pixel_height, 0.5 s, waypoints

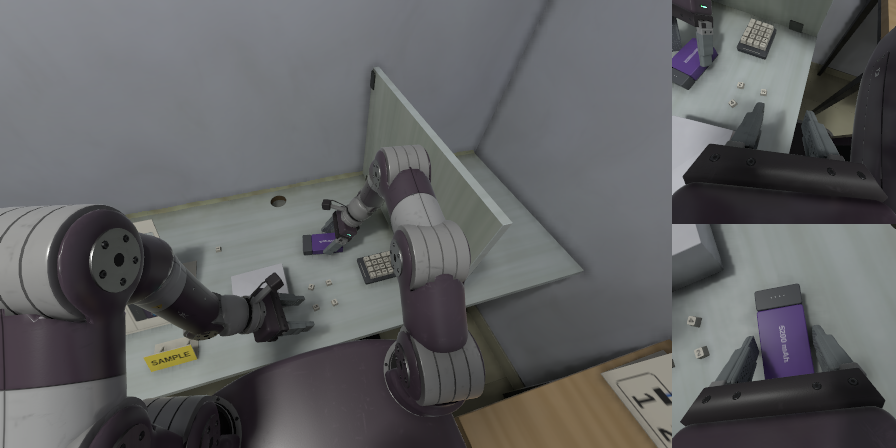R -28 741 508, -56 83 -6, -11 -1 99, 76. L -78 619 222, 65 71 27, 40 -1 -92, 54. Base. Camera 773, 0 79 61, 100 0 0

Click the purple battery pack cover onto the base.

R326236083501508504506 L301312154 B500500500
